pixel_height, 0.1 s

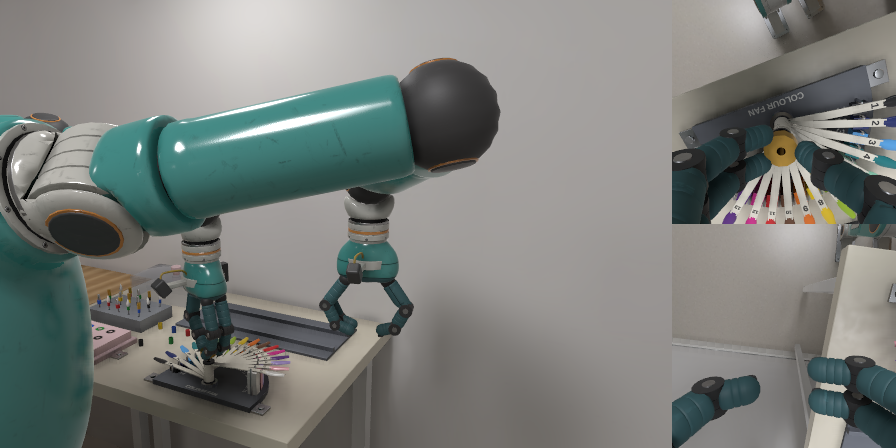R 49 347 740, 0 100 -2, -97 1 26, 30, tips 0 -24 130, 12 23 131, -12 23 130. L -203 395 793, 1 100 -1, -67 2 74, 16, tips 0 17 145, 12 -16 146, -12 -16 147. Base. Camera 474, 0 23 97, 100 -1 0

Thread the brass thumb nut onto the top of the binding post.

R365333127500500500499t500500500i500500500m500501500 L206347075500500500485t500493498i500507498m500507498
